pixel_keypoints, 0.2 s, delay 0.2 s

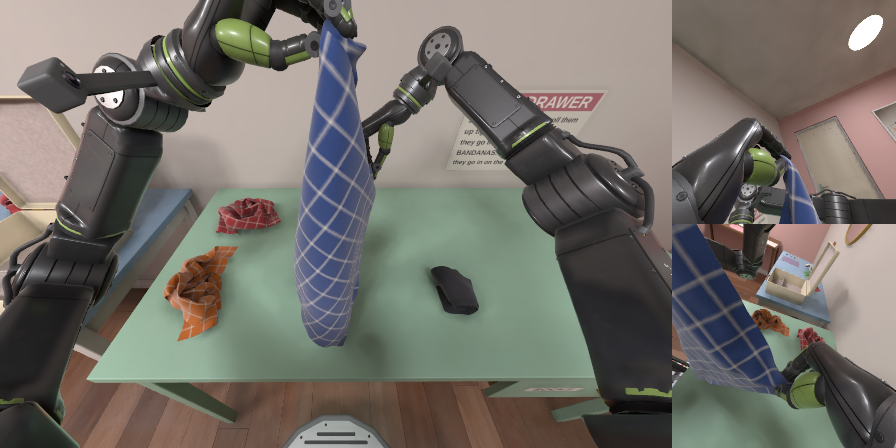R 71 -107 468, 0 89 45, -98 -9 18, 0, tips 15 42 125, 22 49 125, 7 49 126, -12 47 121, -27 49 109. L 0 -158 190, 95 30 5, -28 80 53, 0, tips 11 -50 120, 17 -55 125, 4 -56 126, -12 -49 122, -27 -51 109. Base. Head 0 42. Camera 735, 0 -74 -67

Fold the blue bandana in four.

R528303481531399527521399528t505535482i497481491m498489495r500500500l499501500 L324147421470271553477232566t507479488i502519492m500510495r500500500l500500500 B500500500 E501500
